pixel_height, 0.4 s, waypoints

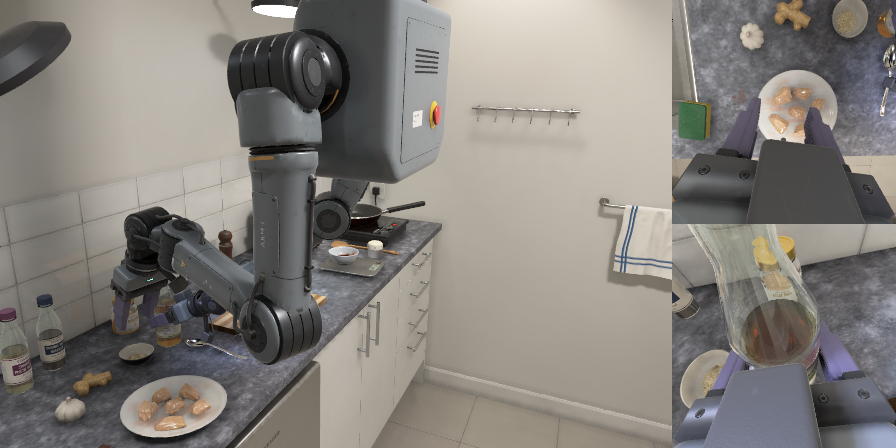R -455 634 1282, -82 44 37, 41 0 91, 68. L -397 471 953, -29 94 19, 57 1 82, 52. Base. Camera 708, 0 28 96, 100 -1 0

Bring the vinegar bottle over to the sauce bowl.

R162306105502498502490 L132302263482549516500 B500500500
